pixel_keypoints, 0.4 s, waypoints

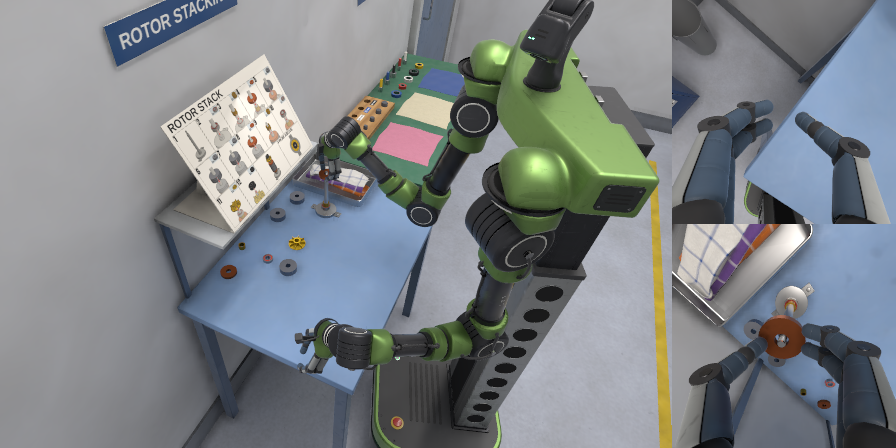R -32 -184 1563, -11 65 76, 49 70 -52, 37, tips 0 -27 144, 12 28 146, -12 26 146. L -79 343 1143, -49 59 64, -13 -78 62, 24, tips 0 21 146, 12 -20 147, -12 -20 146. Base. Camera 1153, 2 -71 -70

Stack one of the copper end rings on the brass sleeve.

R493385505487419502493430507t500515496i500489498m500490498 L490668500468685500469710500t500500500i500500500m500501500 B500500500
